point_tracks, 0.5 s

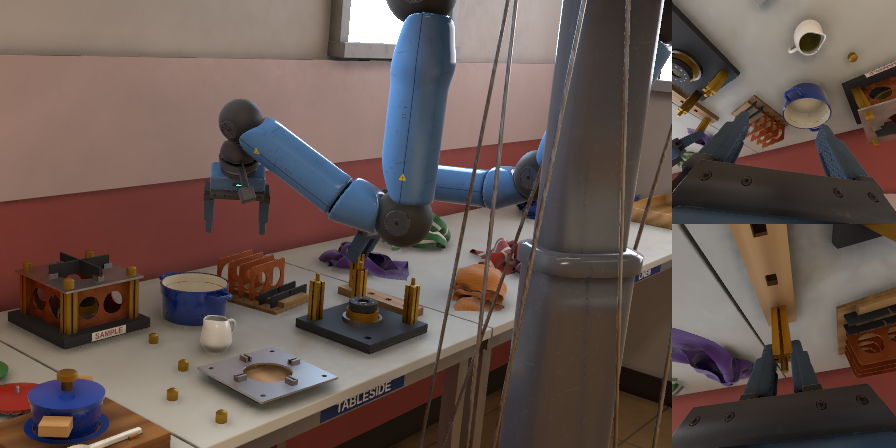R 48 69 2000, -42 73 53, -70 12 -71, 22. L -185 0 1637, -11 78 61, -99 -5 -12, 86. Base. Camera 613, 7 -97 -23
0: (380.2, 214.1, 1.935)
1: (362.6, 252.1, 2.014)
2: (350.1, 254.7, 1.985)
10: (237.4, 169.9, 1.564)
11: (205.7, 221.9, 1.631)
12: (263.6, 224.5, 1.644)
base: (0.000, 0.000, 0.000)

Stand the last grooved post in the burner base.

0: (384.4, 190.4, 1.918)
1: (360.6, 230.7, 1.984)
2: (355.4, 232.1, 1.968)
10: (237.4, 169.9, 1.564)
11: (205.7, 221.8, 1.631)
12: (263.6, 224.4, 1.644)
